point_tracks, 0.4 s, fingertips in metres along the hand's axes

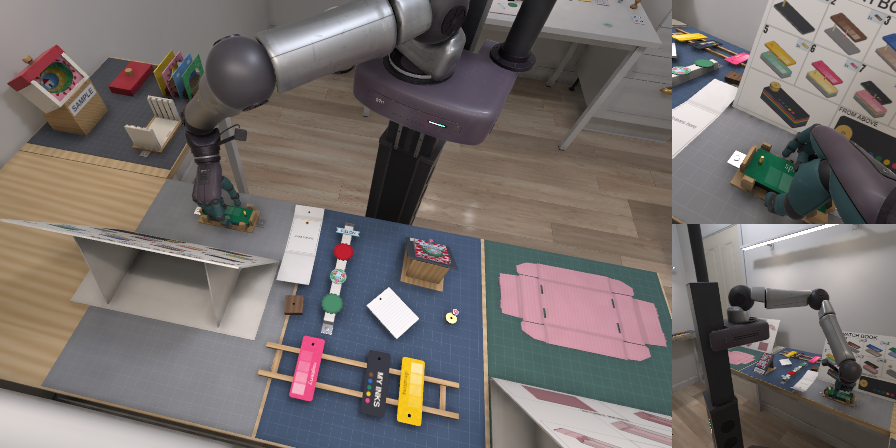R -262 -29 912, 27 60 75, -18 80 -57, 35, tips 15 12 125, 15 81 125, 6 44 74, -10 40 65, -21 40 59. Base. Camera 1644, 4 -55 -83
0: (205.2, 178.9, 0.822)
1: (234.8, 203.3, 0.928)
2: (227.3, 220.3, 0.897)
3 thumb: (0.015, 0.012, 0.125)
4 index: (0.015, 0.081, 0.125)
5 middle: (0.006, 0.044, 0.074)
6 ring: (-0.010, 0.040, 0.065)
7 little: (-0.021, 0.040, 0.059)
base: (0.000, 0.000, 0.000)

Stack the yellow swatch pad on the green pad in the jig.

0: (207.3, 170.2, 0.790)
1: (235.6, 197.4, 0.897)
2: (227.8, 214.5, 0.865)
6 ring: (-0.010, 0.040, 0.066)
7 little: (-0.021, 0.039, 0.059)
